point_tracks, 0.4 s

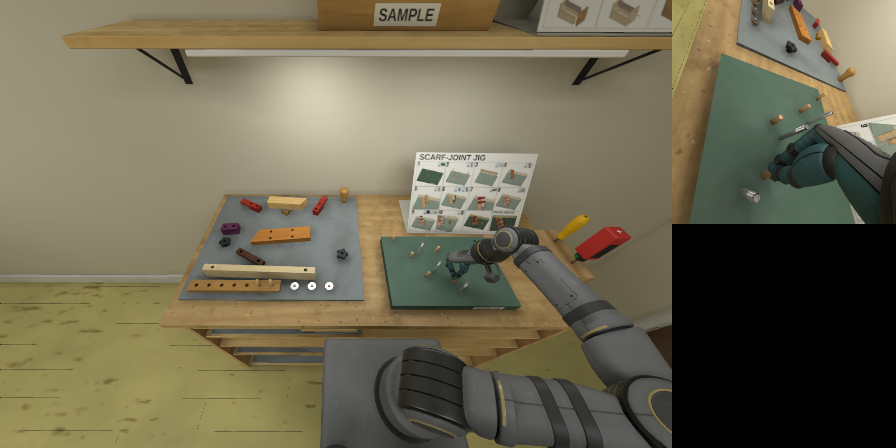R 367 157 686, 21 78 59, -67 -33 66, 0, tips 12 36 105, 20 39 105, 5 41 105. Base. Head 0 49. Camera 1544, 0 -66 -75
0: (459.5, 246.1, 0.615)
1: (458.1, 275.8, 0.679)
2: (451.4, 272.7, 0.693)
3: (0.012, 0.036, 0.105)
4: (0.020, 0.039, 0.105)
5: (0.005, 0.041, 0.105)
base: (0.000, 0.000, 0.000)
head: (0.000, 0.849)

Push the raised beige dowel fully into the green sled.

0: (459.5, 247.6, 0.619)
1: (458.0, 277.3, 0.683)
2: (451.3, 274.2, 0.696)
3: (0.014, 0.045, 0.101)
4: (0.019, 0.039, 0.104)
5: (0.005, 0.040, 0.103)
